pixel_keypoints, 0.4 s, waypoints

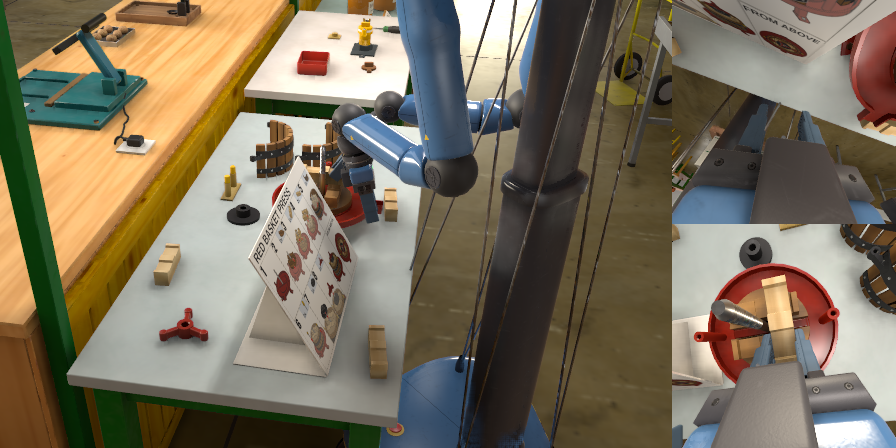R 3 -134 1861, -56 66 50, 15 -52 84, 32. L 81 -27 1675, 24 89 40, 1 -41 91, 45. Base. Camera 1761, 3 -85 -53

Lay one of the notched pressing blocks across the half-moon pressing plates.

R527370500499429497502411503 L523409500 B500500500
